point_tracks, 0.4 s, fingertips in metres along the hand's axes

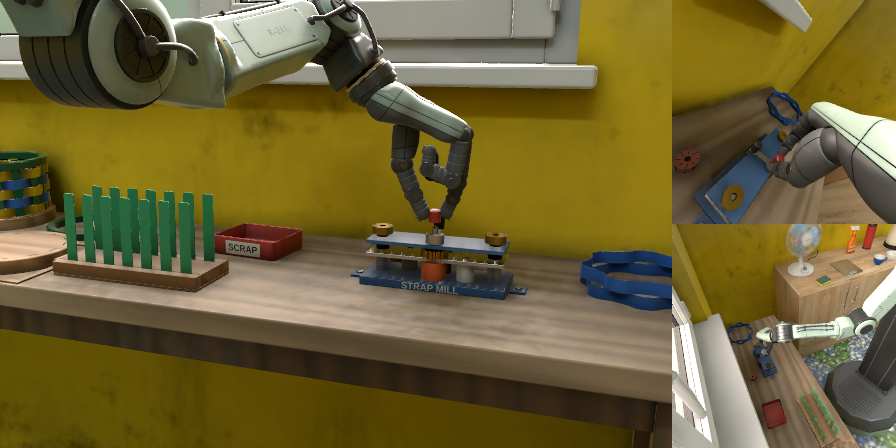R 127 -23 944, 7 97 22, 99 -5 -11, 3, tips 19 40 149, 21 70 150, 8 54 76, -14 51 67. Camera 304, 0 -97 -23
0: (430.6, 110.5, 0.918)
1: (425.6, 205.7, 0.946)
2: (443.7, 204.8, 0.943)
3 thumb: (0.019, 0.040, 0.149)
4 index: (0.021, 0.070, 0.150)
5 middle: (0.008, 0.054, 0.076)
6 ring: (-0.014, 0.051, 0.067)

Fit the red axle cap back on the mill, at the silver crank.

0: (431.8, 112.1, 0.918)
1: (427.9, 207.3, 0.945)
2: (443.8, 206.5, 0.943)
3 thumb: (0.020, 0.050, 0.146)
4 index: (0.023, 0.060, 0.147)
5 middle: (0.008, 0.053, 0.076)
6 ring: (-0.014, 0.051, 0.068)
